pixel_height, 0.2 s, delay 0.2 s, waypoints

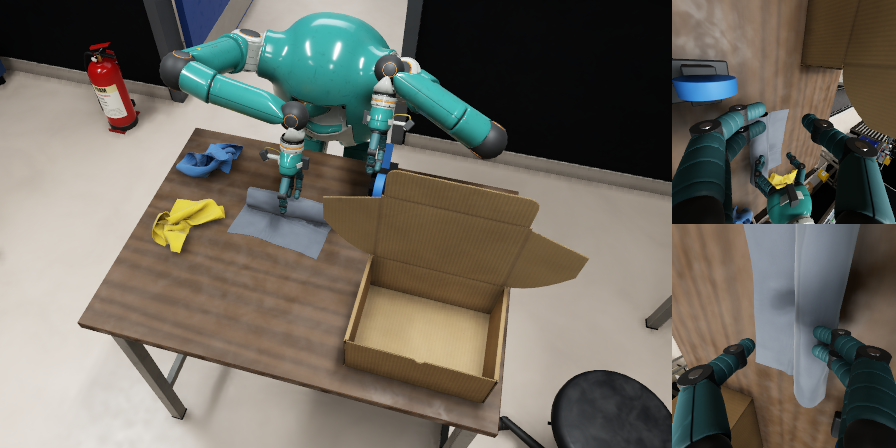R -117 1103 896, -10 93 -35, 23 36 90, 64, tips 0 -41 145, 12 40 146, -12 40 146. L 96 993 915, -15 78 -61, -20 -62 -75, 40, tips 0 29 146, 12 -28 147, -12 -28 147. Base. Camera 1184, 1 80 60, 100 -1 0

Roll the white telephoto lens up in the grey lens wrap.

R287202080501500500501i500501500m500501500 L371166192500501500500t500500500i500500500m500500500 B500500500
